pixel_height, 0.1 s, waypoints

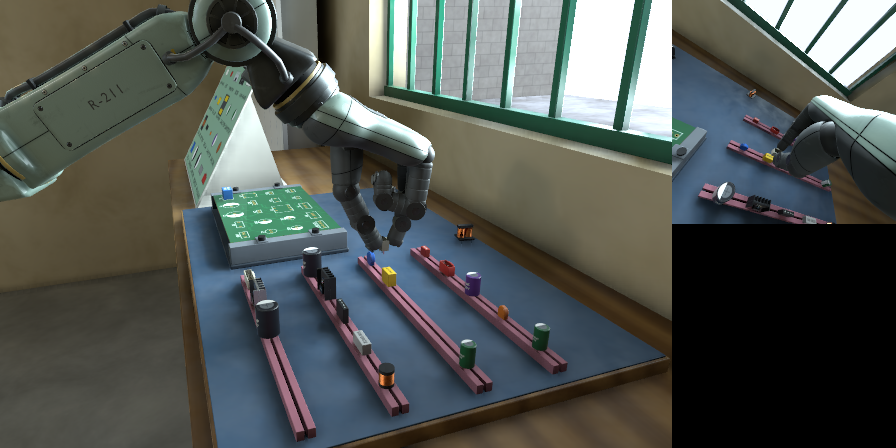R 50 202 509, 8 100 3, 98 -9 18, 0, tips 19 43 148, 22 68 150, 8 53 78, -13 50 69. Base. Camera 291, -1 35 94, 100 2 0

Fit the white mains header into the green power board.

R364218088500497501500t500506498i501493498m500499500r500500501 B500500500
